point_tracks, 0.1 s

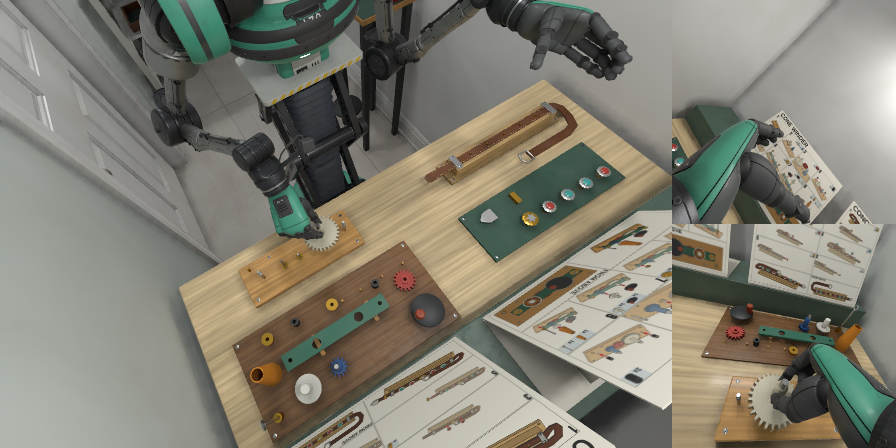R -41 10 738, 42 30 85, 19 89 -41, 5, tips 17 32 124, 16 61 126, 6 45 63, -10 43 56, -22 42 51. L 368 -247 493, -10 93 -36, -99 -5 15, 96, tips 15 12 123, 21 -106 124, 4 -106 125, -13 -107 122, -28 -104 102. Base. Camera 770, -9 -41 -91
0: (288.0, 209.5, 0.636)
1: (315.9, 222.4, 0.743)
2: (317.8, 232.4, 0.733)
3: (0.017, 0.032, 0.124)
4: (0.016, 0.061, 0.126)
5: (0.006, 0.045, 0.063)
6: (-0.010, 0.043, 0.056)
7: (-0.022, 0.042, 0.051)
10: (564.8, 6.2, 0.536)
11: (536.1, 61.4, 0.501)
12: (620.1, 59.1, 0.484)
13: (0.015, 0.012, 0.123)
14: (0.021, -0.106, 0.124)
15: (0.004, -0.106, 0.125)
16: (-0.013, -0.107, 0.122)
17: (-0.028, -0.104, 0.102)
base: (0.000, 0.000, 0.000)

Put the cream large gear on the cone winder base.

0: (288.2, 209.2, 0.635)
1: (316.1, 223.5, 0.742)
2: (317.7, 231.3, 0.734)
3: (0.017, 0.054, 0.116)
4: (0.020, 0.037, 0.116)
7: (-0.021, 0.041, 0.051)
10: (564.7, 6.0, 0.536)
11: (536.0, 61.3, 0.501)
12: (620.0, 58.9, 0.484)
